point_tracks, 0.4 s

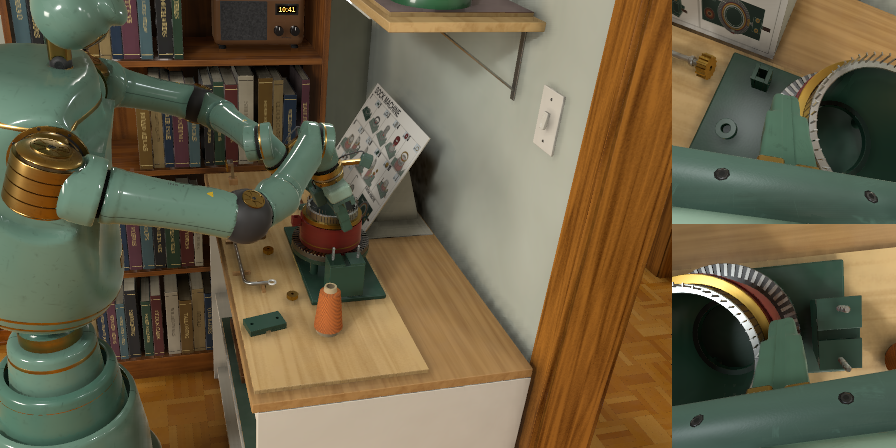R 21 1 1526, 29 78 55, 37 45 -82, 0. L -38 -67 1644, 60 51 62, 40 48 -78, 0. Base. Camera 882, 6 -88 -48
0: (328.3, 177.5, 1.460)
1: (342.9, 221.5, 1.534)
2: (346.5, 225.7, 1.518)
10: (284.9, 164.4, 1.570)
11: (320.1, 195.6, 1.636)
12: (316.7, 191.6, 1.652)
base: (0.000, 0.000, 0.000)

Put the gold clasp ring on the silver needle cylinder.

0: (328.2, 177.5, 1.459)
1: (342.3, 221.1, 1.535)
2: (345.9, 225.4, 1.519)
10: (284.5, 164.0, 1.570)
11: (319.9, 195.7, 1.635)
12: (316.6, 191.8, 1.651)
base: (0.000, 0.000, -0.001)
